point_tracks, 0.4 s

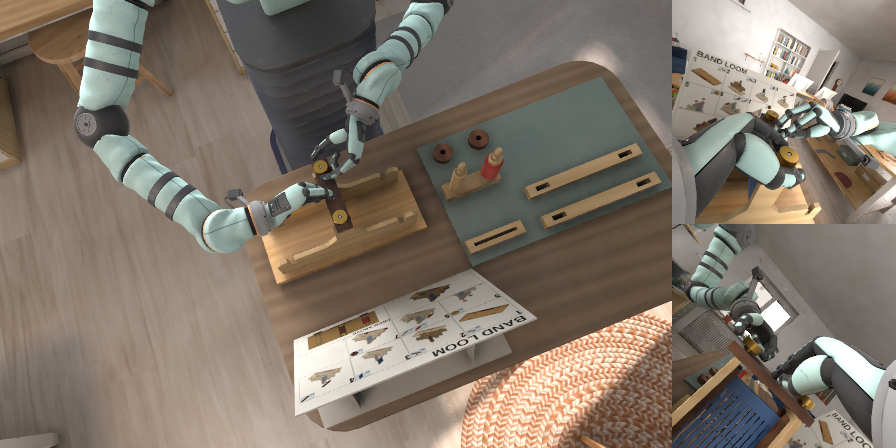R -24 -53 959, 74 -5 67, 57 -48 -67, 0, tips 10 44 101, 18 45 106, 3 50 109. L -29 -111 969, -81 51 29, -42 -85 31, 21, tips 13 -16 105, 13 -62 105, 5 -36 62. Base. Camera 1117, -10 -30 -95
0: (270.3, 196.0, 0.879)
1: (319.7, 197.5, 0.966)
2: (325.5, 192.1, 0.952)
3: (0.010, 0.044, 0.101)
4: (0.018, 0.045, 0.106)
5: (0.003, 0.050, 0.109)
10: (371.8, 130.2, 0.934)
11: (315.4, 156.4, 0.976)
12: (324.1, 173.9, 0.963)
13: (0.013, -0.016, 0.105)
14: (0.013, -0.062, 0.105)
15: (0.005, -0.036, 0.062)
base: (0.000, 0.000, 0.000)

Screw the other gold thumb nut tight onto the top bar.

0: (272.5, 197.9, 0.888)
1: (320.5, 199.6, 0.977)
2: (326.4, 194.3, 0.963)
3: (0.013, 0.041, 0.102)
4: (0.017, 0.037, 0.104)
5: (0.003, 0.037, 0.104)
10: (374.9, 131.6, 0.934)
11: (319.2, 159.4, 0.974)
12: (325.4, 172.4, 0.964)
13: (0.013, -0.023, 0.105)
14: (0.013, -0.053, 0.106)
